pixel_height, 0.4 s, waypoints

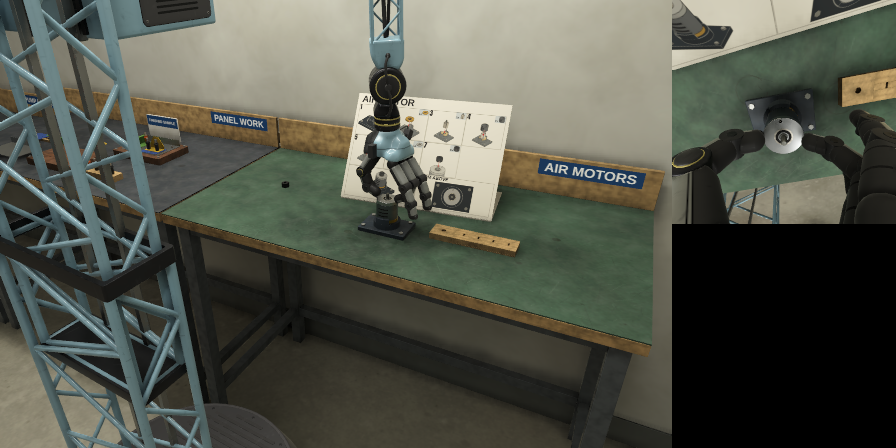R 114 539 1153, 2 100 -2, 75 -3 -67, 44, tips 0 -36 159, 30 94 176, 0 32 161, -30 95 176. Camera 625, -1 47 88, 100 2 0

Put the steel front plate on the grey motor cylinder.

R387193097500500500506t500498505i500504498m500504500r500504498
